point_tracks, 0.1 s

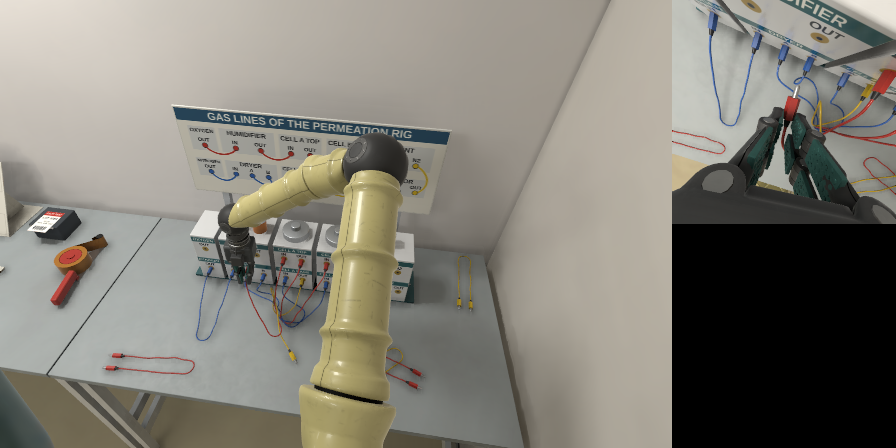R -280 157 1140, -4 74 68, 100 6 -1, 13. Camera 1945, 3 -73 -68
0: (239.3, 246.8, 1.059)
1: (239.3, 273.3, 1.140)
2: (250.1, 273.9, 1.140)

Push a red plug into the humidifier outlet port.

0: (242.6, 242.3, 1.087)
1: (244.7, 268.0, 1.170)
2: (250.9, 268.8, 1.169)
